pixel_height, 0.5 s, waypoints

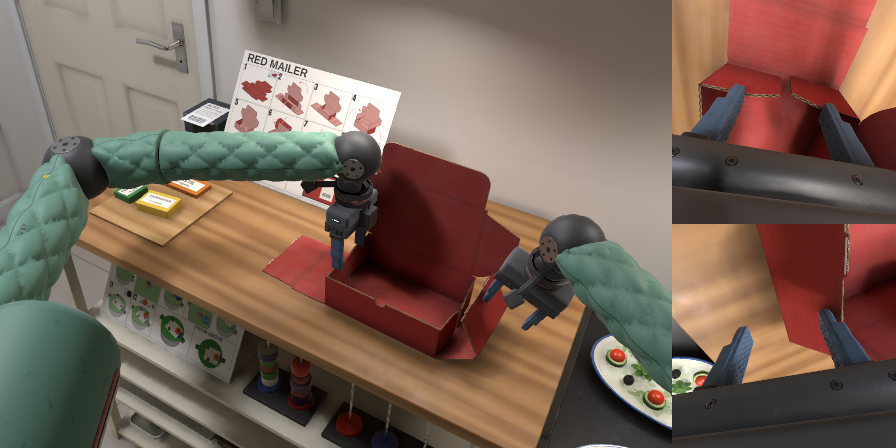R 323 717 713, -16 94 31, -80 -30 51, 67. L 54 732 872, 0 100 -1, 53 1 85, 76. Base. Camera 817, 2 61 79, 100 -4 0

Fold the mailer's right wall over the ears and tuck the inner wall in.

R463294090538515492493 L347253076499500500501 B500500500
